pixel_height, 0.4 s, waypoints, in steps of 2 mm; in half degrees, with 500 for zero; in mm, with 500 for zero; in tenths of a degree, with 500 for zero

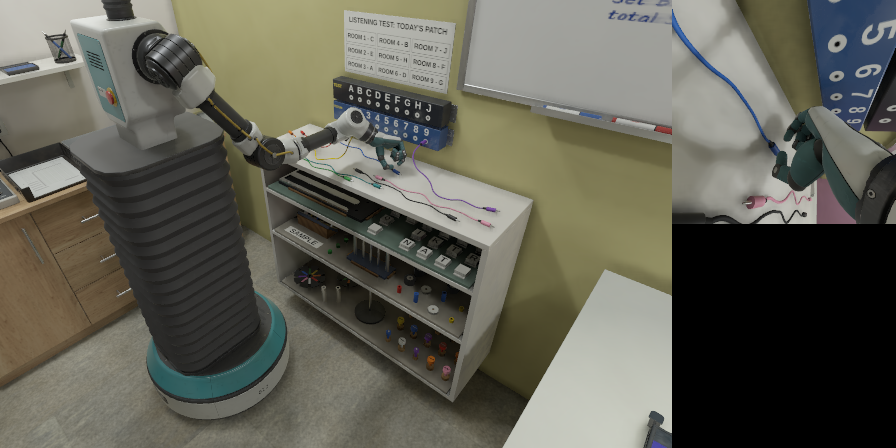R 185 670 1247, 37 81 -46, 83 -6 56, 8, tips 18 31 106, 18 64 108, 6 43 74, -10 40 66, -22 39 60. Base. Camera 1549, -2 58 81, 100 3 0

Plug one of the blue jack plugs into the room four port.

R395173429500500501501t499499500i500500501m500500500r500500499l500500500 B500500500
